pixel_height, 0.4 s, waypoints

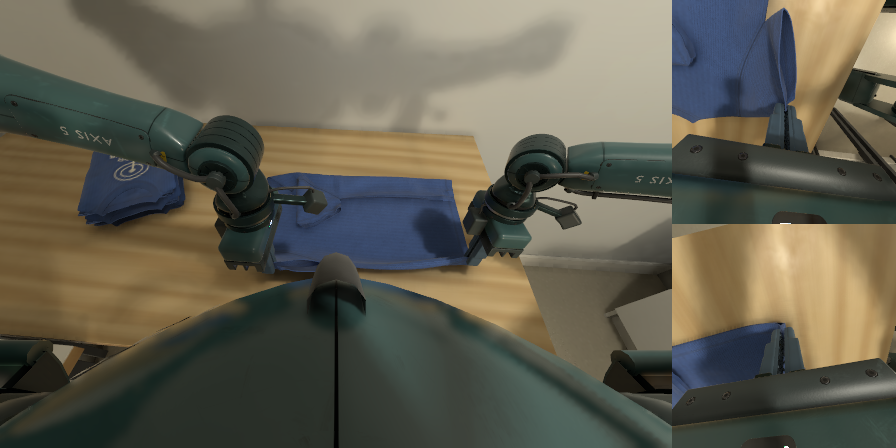R 263 436 234, -1 99 -15, -7 -15 -99, 4. L -111 378 190, -1 100 -8, -8 -8 -99, 3. Base. Head 0 54. Camera 479, 0 81 58, 100 0 0

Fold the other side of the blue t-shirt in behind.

R473243057487500502497 L270222141494500501497 B500500500
